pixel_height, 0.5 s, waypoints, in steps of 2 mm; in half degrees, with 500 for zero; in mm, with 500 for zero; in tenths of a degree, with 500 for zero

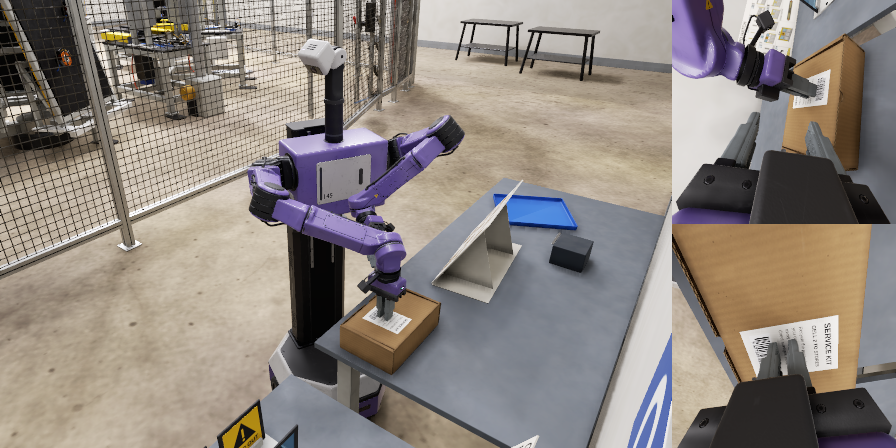R 138 862 1076, 0 100 0, 79 0 -62, 13. L 130 760 1209, 23 36 -90, -34 90 27, 60. Base. Camera 1733, 0 47 88, 100 0 0

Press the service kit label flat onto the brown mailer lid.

R380306443500499501501 L385248494502500503500 B500500500
